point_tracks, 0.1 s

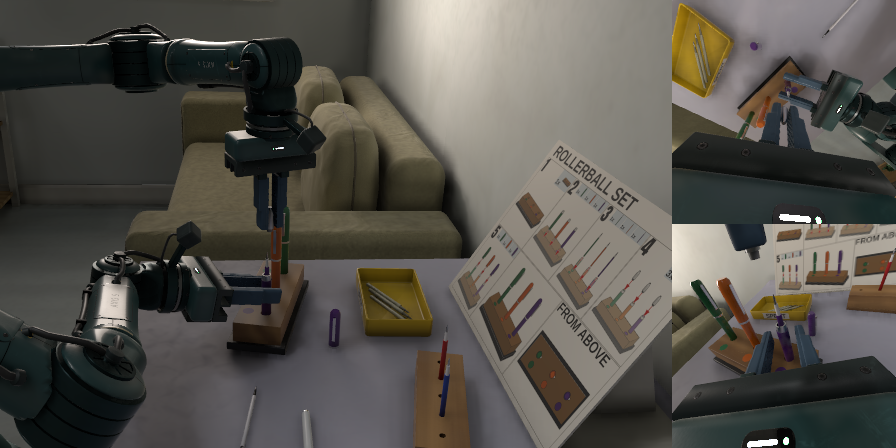R -97 92 969, 87 7 48, 43 35 -83, 30. L -90 -8 933, -5 92 40, -89 15 -44, 11. Base. Camera 548, 5 -92 -39
0: (182.8, 286.1, 0.911)
1: (259.9, 281.0, 0.990)
2: (272.5, 296.2, 0.948)
10: (269.9, 131.9, 0.885)
11: (258.5, 219.1, 0.926)
12: (279.5, 215.8, 0.940)
base: (0.000, 0.000, 0.000)

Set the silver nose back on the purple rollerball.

0: (182.4, 289.6, 0.914)
1: (259.8, 282.0, 0.992)
2: (272.3, 297.4, 0.950)
10: (268.1, 148.2, 0.887)
11: (260.3, 233.7, 0.931)
12: (274.3, 231.8, 0.939)
